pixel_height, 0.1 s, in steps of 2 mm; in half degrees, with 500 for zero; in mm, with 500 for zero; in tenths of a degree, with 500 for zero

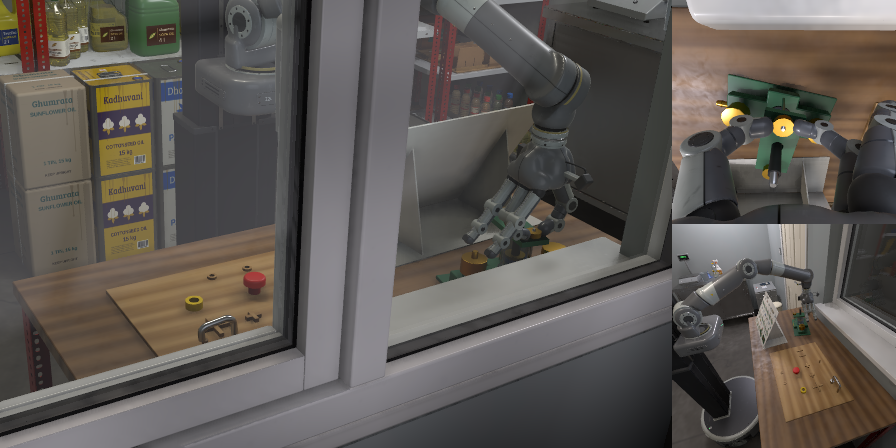R 389 692 1458, 0 100 0, -86 0 -50, 23, tips 0 -25 158, 30 120 161, 0 21 160, -30 119 162. Base. Camera 1641, 2 43 90, 100 -6 0

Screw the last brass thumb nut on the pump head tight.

R532234475500545500484t500508496i500492506m500487494r500493505
